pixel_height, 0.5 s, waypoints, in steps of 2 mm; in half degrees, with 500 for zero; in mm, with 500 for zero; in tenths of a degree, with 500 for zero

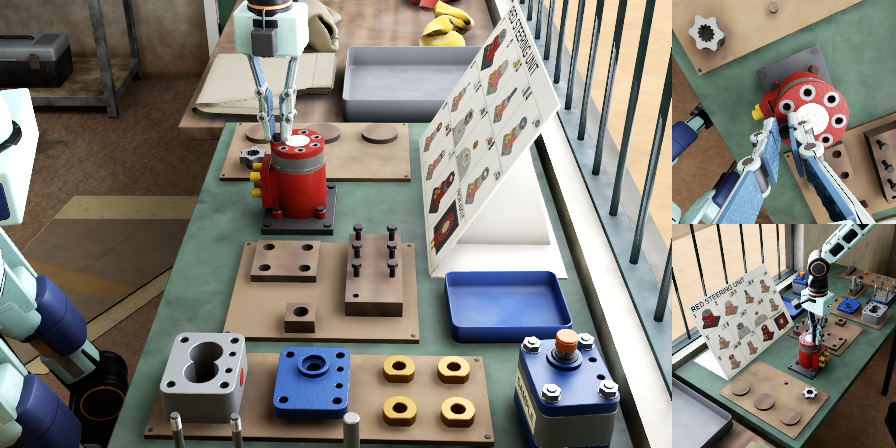R -101 559 1165, 0 100 0, 98 0 -18, 12. Base. Camera 1527, -1 53 85, 100 2 0

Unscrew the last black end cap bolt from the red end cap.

R279125485500562500515 B500500500
